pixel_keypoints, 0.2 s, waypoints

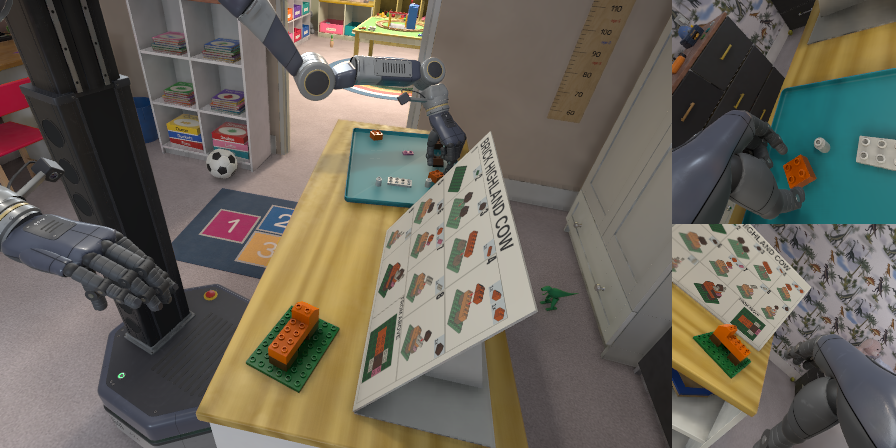R -262 92 490, 37 82 45, 91 -22 -34, 96, tips 15 -12 123, 21 106 124, 4 106 125, -13 107 122, -28 104 102. L 276 -156 1032, -5 79 61, -54 -53 65, 27, tips 15 -17 125, 16 -76 125, 6 -43 74, -10 -40 65, -21 -39 59. Base. Camera 1311, 6 -79 -61

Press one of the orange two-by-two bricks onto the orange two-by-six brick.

R233490500i500500500r500500500 L610357509595415506605424511t500495500i500504500m500500500r500500499l500500499
